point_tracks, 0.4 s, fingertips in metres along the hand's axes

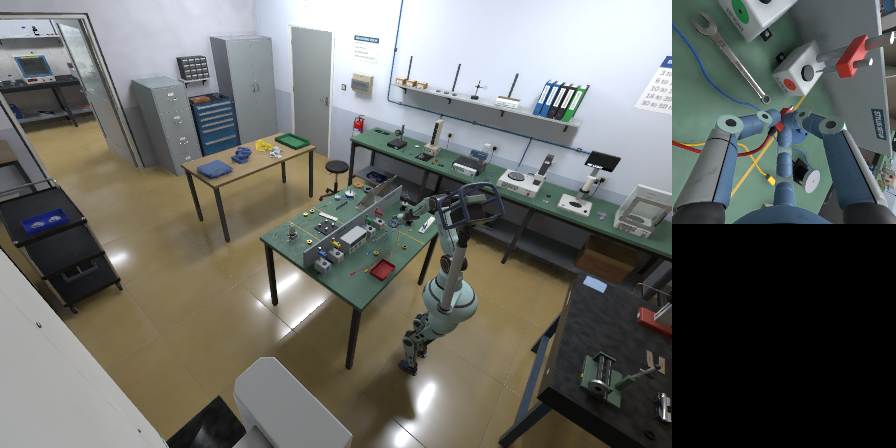R 460 -9 2385, -46 26 85, 40 -80 46, 7, tips 0 -13 145, 6 3 142, -13 8 145. Base. Camera 1551, 5 -79 -61
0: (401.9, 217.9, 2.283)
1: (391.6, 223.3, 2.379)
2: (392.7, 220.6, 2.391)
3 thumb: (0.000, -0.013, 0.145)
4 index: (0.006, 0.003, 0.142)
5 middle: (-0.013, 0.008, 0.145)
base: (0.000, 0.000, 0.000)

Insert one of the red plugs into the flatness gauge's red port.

0: (397.8, 221.3, 2.357)
1: (387.6, 226.3, 2.450)
2: (388.2, 224.4, 2.460)
3 thumb: (0.000, -0.005, 0.141)
4 index: (0.002, 0.002, 0.141)
5 middle: (-0.004, -0.002, 0.139)
